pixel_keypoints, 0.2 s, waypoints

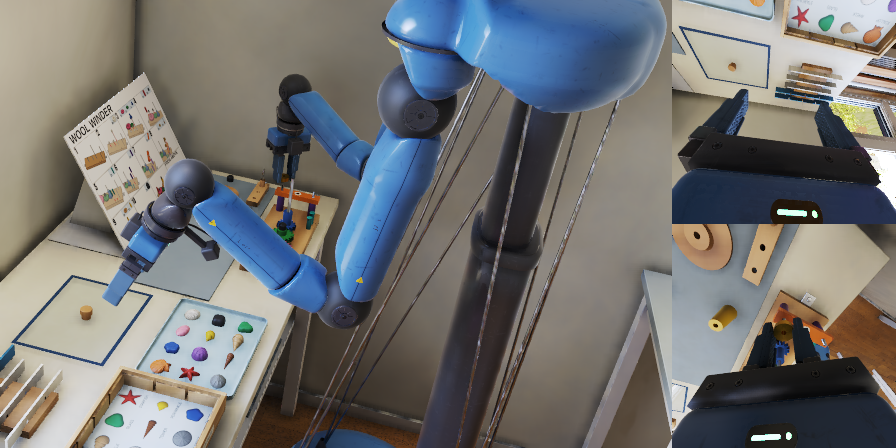R -127 -118 2070, -15 85 50, 87 -13 47, 26. L -343 90 1391, -55 68 50, -20 47 -86, 94. Base. Camera 1071, 15 -85 -50

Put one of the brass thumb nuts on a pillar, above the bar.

R453362501444429504451428498 L324507500 B500500500
